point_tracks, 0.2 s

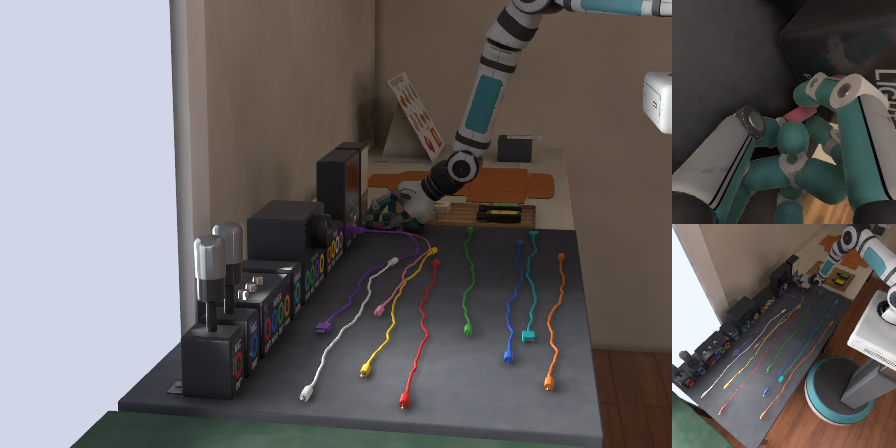R 99 9 2373, -71 55 44, 21 -44 87, 22, tips 0 12 127, 25 -8 147, 16 21 147, 14 -11 106, 23 7 83. Base. Camera 519, 0 -98 -21
0: (418.4, 197.1, 2.319)
1: (377.3, 231.0, 2.354)
2: (380.5, 222.8, 2.391)
3: (0.000, 0.012, 0.127)
4: (0.025, -0.008, 0.147)
5: (0.016, 0.021, 0.147)
6: (0.014, -0.011, 0.106)
7: (0.023, 0.007, 0.083)
base: (0.000, 0.000, 0.000)

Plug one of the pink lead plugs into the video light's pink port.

0: (418.0, 197.5, 2.319)
1: (376.9, 233.2, 2.348)
2: (381.0, 222.6, 2.396)
3: (0.000, 0.028, 0.101)
5: (0.015, 0.021, 0.147)
6: (0.012, -0.017, 0.093)
7: (0.019, -0.001, 0.102)
